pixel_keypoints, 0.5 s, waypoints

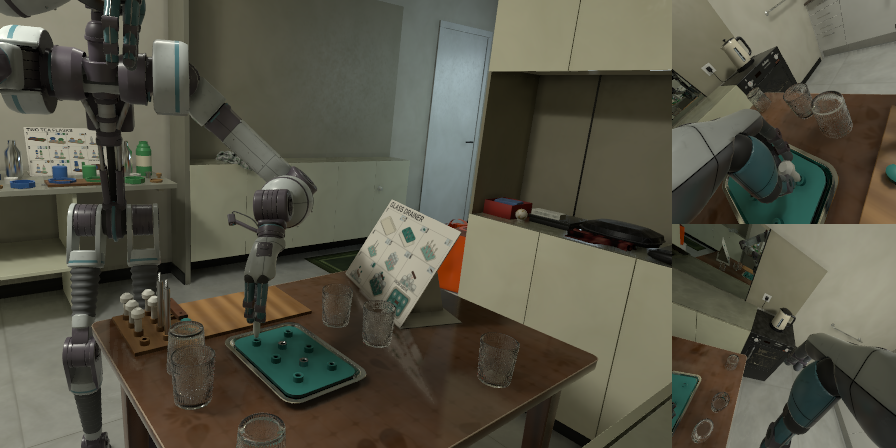R -362 -286 837, -7 97 24, 30 25 -92, 119, tips 21 -14 152, 30 130 154, 6 130 155. L -180 199 1102, -6 97 25, -6 -26 96, 20, tips 21 -36 153, 34 -77 155, 9 -77 154. Base. Camera 572, 7 -97 -24

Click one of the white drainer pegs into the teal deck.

R289144502295258500288248500 L424559503423630494421636507t502485497i498510497m500505498
